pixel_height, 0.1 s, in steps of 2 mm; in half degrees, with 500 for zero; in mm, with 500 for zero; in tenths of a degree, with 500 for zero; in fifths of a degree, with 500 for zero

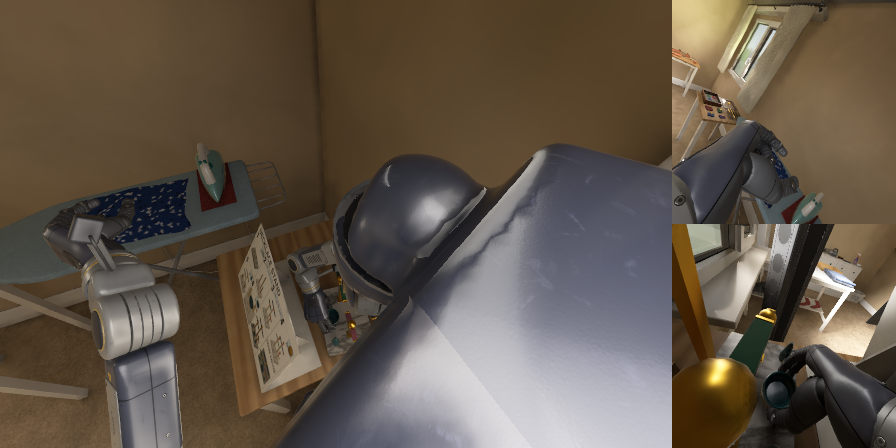R -18 873 284, 31 95 2, 6 0 -100, 50, tips 15 13 124, 24 78 125, 6 78 125, -10 43 56, -22 42 51. L -369 312 282, -17 23 96, 98 15 13, 19, tips 15 -23 125, 15 -71 126, 6 -43 75, -10 -41 66, -22 -39 59. Base. Head -60 52. Camera 1666, 0 79 61, 100 0 0

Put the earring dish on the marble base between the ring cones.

R329316396500500500485t501513498i499493499m500492498r500500500l501500500 L108204677500500500501t500501500i500500500m500500500r500500500l500500499 B500500500
